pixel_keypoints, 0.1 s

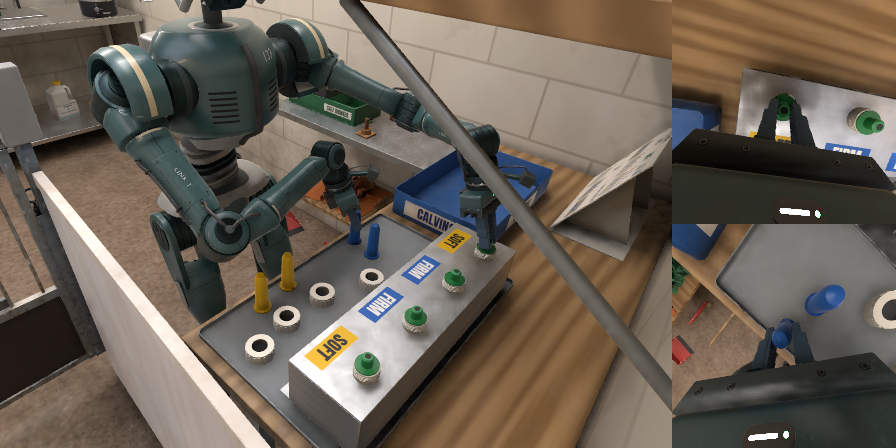R 49 -4 1079, 32 71 62, 22 58 -78, 22. L 318 34 898, 21 91 36, -69 40 -60, 18. Base. Camera 690, 5 -81 -58

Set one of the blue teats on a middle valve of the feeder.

R505430483518480481521493486 L645444501645529504653520500 B500500500
